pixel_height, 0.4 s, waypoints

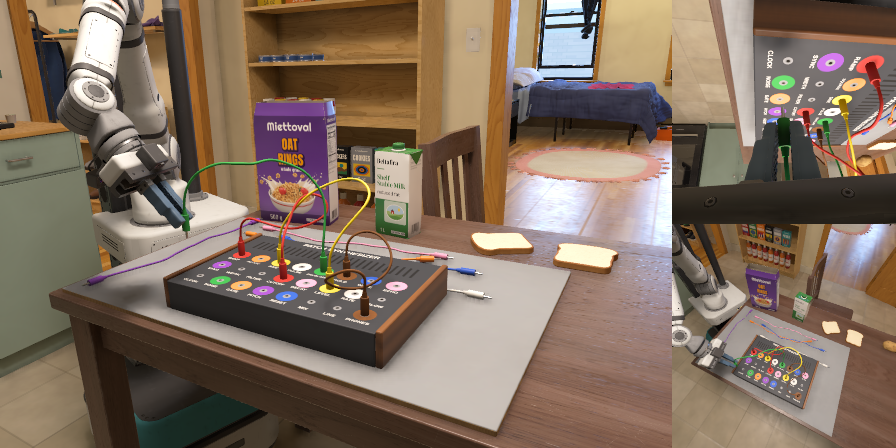R -252 233 792, 62 76 -21, 33 0 95, 10. Base. Camera 392, -1 30 95, 100 3 0

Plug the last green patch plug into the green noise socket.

R208250108499499499490 B500500500
